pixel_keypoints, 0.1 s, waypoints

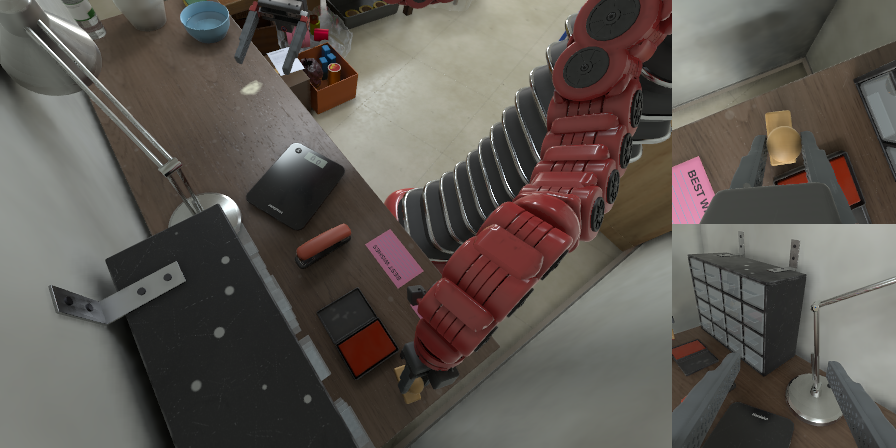R -131 -296 582, -28 95 -16, -96 -27 10, 80. L 135 272 551, -5 70 71, -95 18 -25, 30. Camera 706, 4 -44 -90

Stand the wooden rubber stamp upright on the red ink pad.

R447174500453264500402246500 L590676511554718517579720503
